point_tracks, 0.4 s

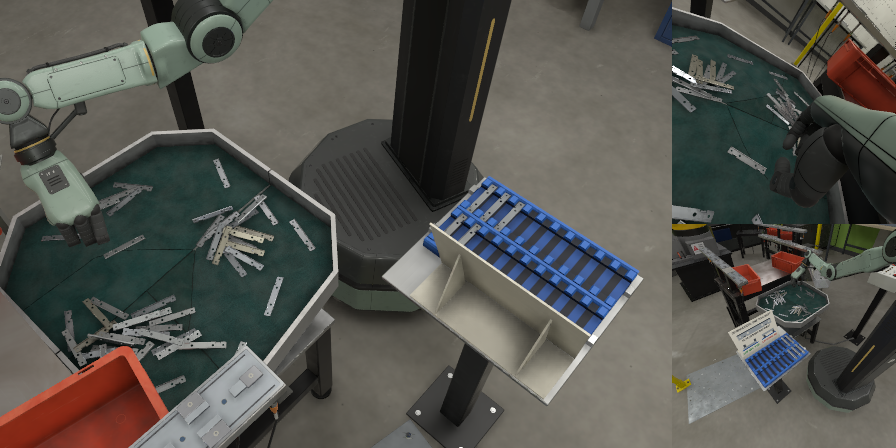R -430 12 1138, 1 58 81, 57 66 -48, 6, tips 22 39 129, 24 74 131, 8 52 90, -13 48 79. Base. Camera 1010, -1 -58 -81
0: (71.0, 187.6, 1.040)
1: (91.6, 225.0, 1.144)
2: (97.1, 234.6, 1.132)
3: (0.022, 0.039, 0.129)
4: (0.024, 0.074, 0.131)
5: (0.008, 0.052, 0.090)
6: (-0.013, 0.048, 0.079)
base: (0.000, 0.000, 0.000)

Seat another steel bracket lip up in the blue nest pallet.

0: (90.8, 195.5, 1.077)
1: (109.4, 231.6, 1.180)
2: (114.9, 240.8, 1.167)
4: (0.024, 0.075, 0.131)
